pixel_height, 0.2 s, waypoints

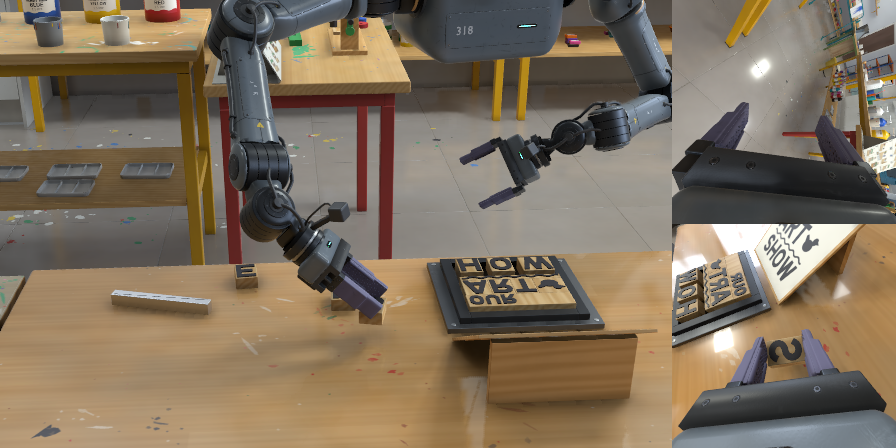R 53 693 1264, 77 62 -14, -18 0 -98, 49. L 286 718 1810, -87 49 8, -33 -70 63, 94. Base. Camera 760, 0 41 91, 100 1 0

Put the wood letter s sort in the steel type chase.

R388276084500507497489 L475180041 B500500500
